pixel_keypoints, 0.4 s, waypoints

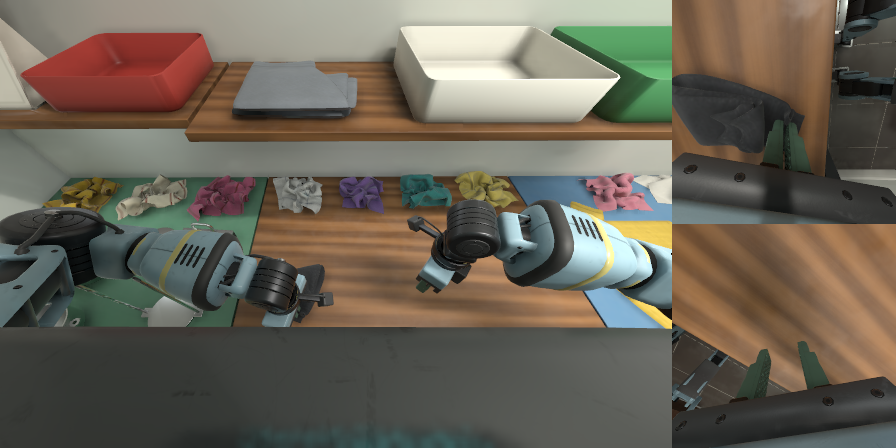R 209 129 519, -1 58 81, 64 -62 45, 36. L -101 211 544, 1 53 85, -28 82 -51, 5. Base. Head 0 54. Camera 1362, 0 -58 -81

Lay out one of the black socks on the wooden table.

R610546500 L448566475455616443461598461 E500500
